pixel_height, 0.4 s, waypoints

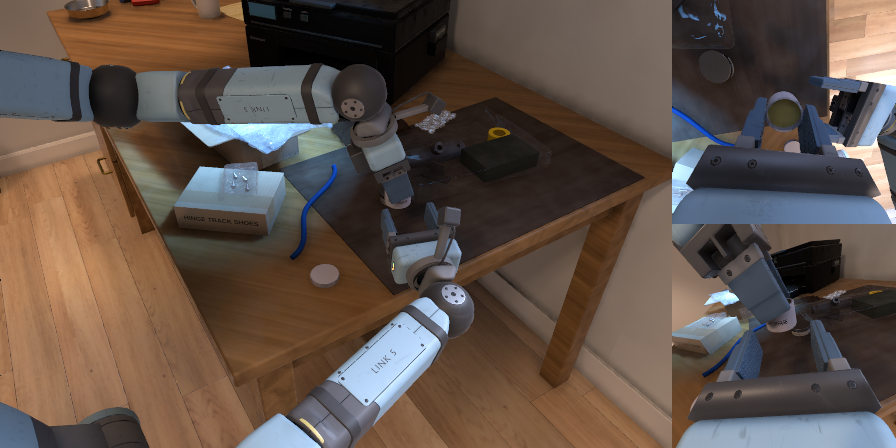R 98 536 665, -20 -14 97, 98 0 20, 61. L 80 499 709, 33 94 7, 19 0 -98, 41. Camera 627, -2 63 77, 100 3 0

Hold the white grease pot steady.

R400203091500500500495 L397183130500500500495
